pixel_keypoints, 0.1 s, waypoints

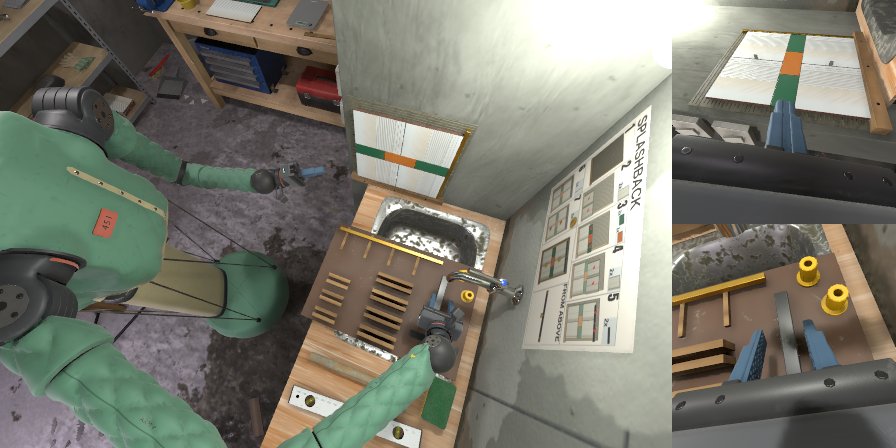R 325 238 918, 36 -40 84, 92 33 -23, 44. L -53 -179 1004, 96 -15 -23, 26 18 95, 0. Base. Camera 1053, -10 -37 -93

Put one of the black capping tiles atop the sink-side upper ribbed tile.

R601652514 L451429500 B500500500
